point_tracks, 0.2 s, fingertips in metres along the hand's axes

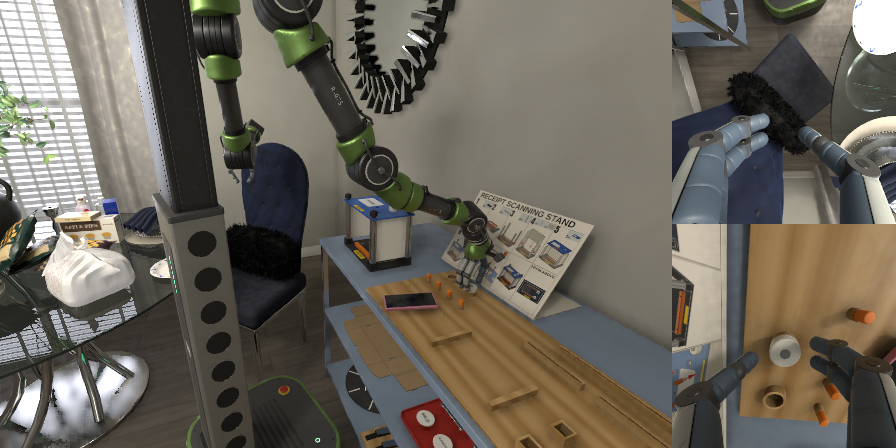R 427 182 1030, -2 95 32, -82 16 -54, 56, tips 0 -37 145, 12 36 147, -12 36 147. L -438 -208 1546, 1 94 35, -97 9 -21, 32, tips 0 25 145, 12 -25 146, -12 -25 147. Base. Camera 582, -2 -94 -34
0: (477.2, 245.7, 0.992)
1: (478.2, 278.1, 1.050)
2: (463.7, 284.3, 1.009)
3 thumb: (0.000, -0.037, 0.145)
4 index: (0.012, 0.036, 0.147)
5 middle: (-0.012, 0.036, 0.147)
10: (239.0, 153.0, 1.505)
11: (236.2, 179.2, 1.541)
12: (247.7, 178.5, 1.552)
13 thumb: (0.000, 0.025, 0.145)
14 index: (0.012, -0.025, 0.146)
15 middle: (-0.012, -0.025, 0.147)
base: (0.000, 0.000, 0.000)

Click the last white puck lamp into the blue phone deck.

0: (476.9, 247.8, 0.994)
1: (477.8, 280.0, 1.053)
2: (463.4, 286.2, 1.012)
4 index: (0.012, 0.036, 0.146)
5 middle: (-0.012, 0.036, 0.146)
10: (239.0, 153.0, 1.505)
11: (236.2, 179.2, 1.541)
12: (247.7, 178.4, 1.552)
